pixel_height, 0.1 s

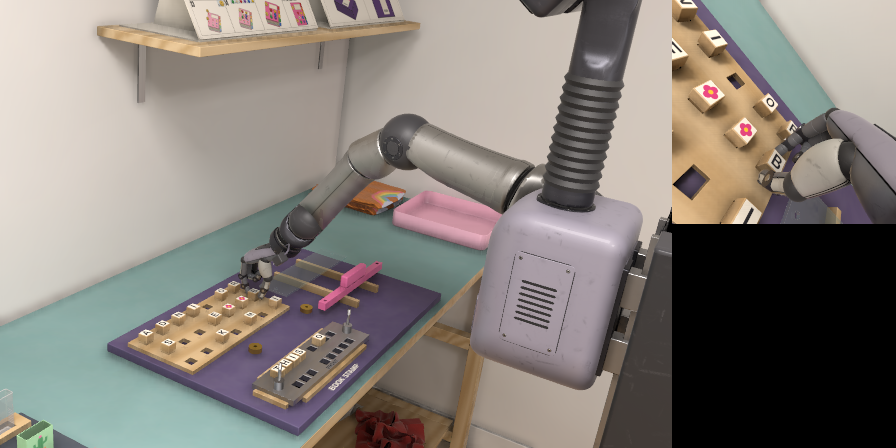R -91 681 1357, 0 100 0, -87 0 48, 9, tips 13 24 105, 13 55 105, 5 36 62, -8 34 55. Base. Camera 726, 4 36 93, 99 -11 0

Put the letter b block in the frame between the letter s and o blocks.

R254284059500500500494t500505500i500497500m500500500r500500500 B500500500
